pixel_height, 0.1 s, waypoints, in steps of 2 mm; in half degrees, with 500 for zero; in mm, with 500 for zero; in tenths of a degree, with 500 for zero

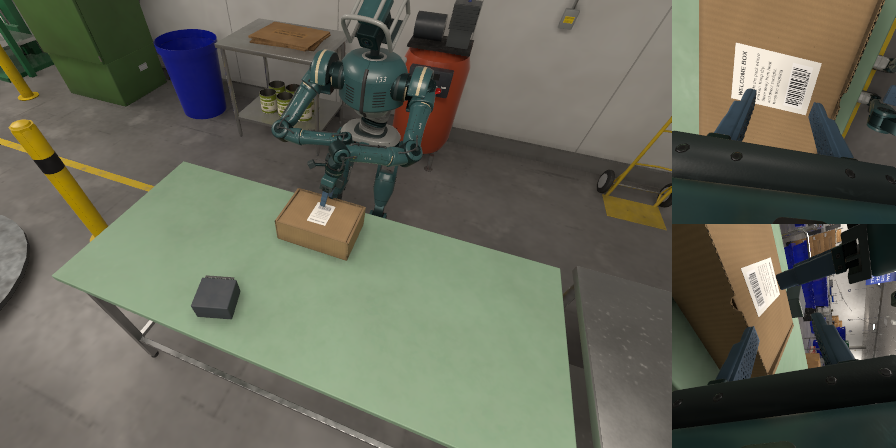R -10 868 1046, -34 25 -91, -9 -97 -24, 60. L -16 871 929, -20 98 -7, 36 14 92, 60. Base. Camera 1857, 2 74 68, 100 -2 0

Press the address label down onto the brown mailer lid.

R327174501498500501500 L333193505499500500500 B500500500
